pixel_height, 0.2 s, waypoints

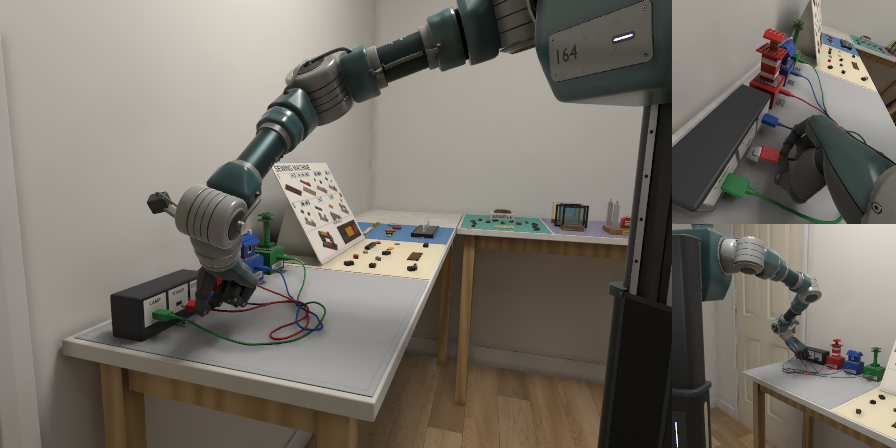R -207 256 678, -35 93 10, 34 3 94, 0, tips 17 36 107, 20 52 108, 7 45 63, -10 43 56, -22 42 51. Base. Camera 281, 0 15 99, 100 -1 0

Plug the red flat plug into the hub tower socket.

R208312025500500500500t502505498i500496498m500500502r500500500l500500500 B500500500
